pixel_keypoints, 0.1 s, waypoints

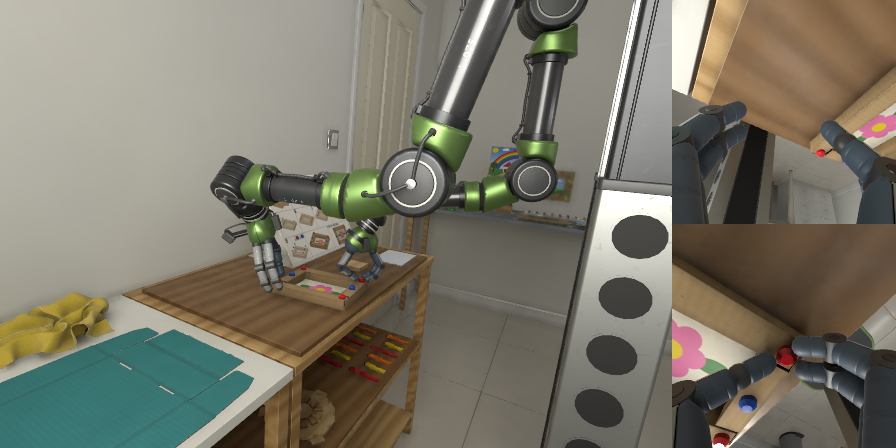R 67 156 1045, -1 97 23, 97 -5 25, 13, tips 0 -15 128, 12 15 131, -12 16 131. L -130 116 833, 25 95 20, 4 -22 98, 66, tips 0 42 146, 12 -41 147, -12 -41 147. Base. Camera 1195, 6 -97 -22

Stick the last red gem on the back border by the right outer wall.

R524521500516584499530581501t500496501i500503500m500502500 L424500501444566505436589497t500500500i500499500m500500500 B500500500
